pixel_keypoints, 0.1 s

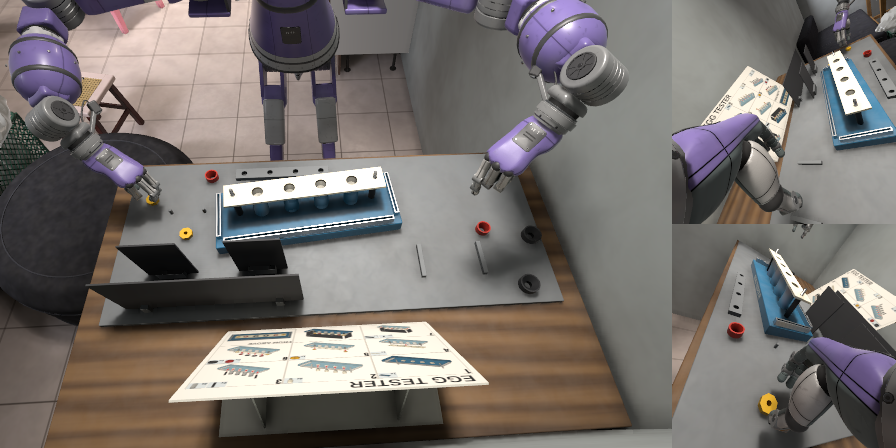R -454 -80 880, -1 49 87, 90 39 -21, 39, tips 15 20 125, 23 74 125, 6 74 125, -10 40 66. L 288 -82 699, -1 50 87, 82 -49 30, 35, tips 15 -13 125, 15 -81 125, 6 -43 74, -10 -40 66. Base. Camera 797, 1 -49 -87

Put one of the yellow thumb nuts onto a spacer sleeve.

R289408523302447521324462520t500500500i500500500m500500500r500500500 L679367500662423501640445499t500500500i500500500m500500500r500500500 B500500500
